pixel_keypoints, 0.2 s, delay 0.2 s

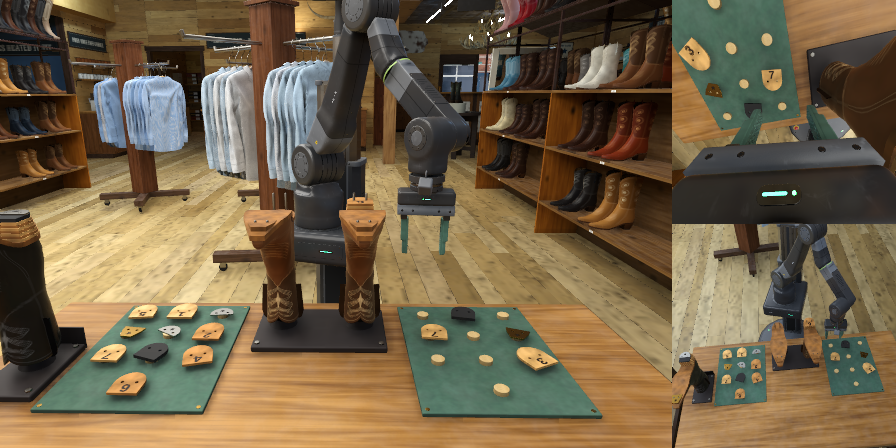R 179 48 920, 0 96 27, -99 -3 13, 64. Base. Camera 1209, -1 -96 -28

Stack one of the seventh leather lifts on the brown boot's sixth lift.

R597523515614606513573603515 B500500500
